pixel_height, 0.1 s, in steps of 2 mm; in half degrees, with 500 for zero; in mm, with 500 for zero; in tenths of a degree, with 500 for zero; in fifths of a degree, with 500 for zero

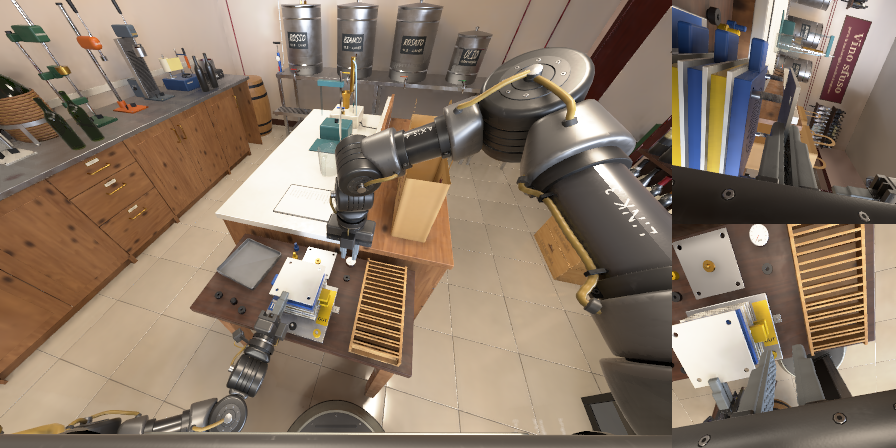R 36 495 366, 0 100 0, 97 0 -26, 19. L -155 640 315, 27 0 96, 1 -100 0, 3. Base. Head 0 46. Camera 1616, 0 72 70, 100 0 0

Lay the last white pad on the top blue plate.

R348253561500500500500 L284296487500500499497 B500500500 E500500
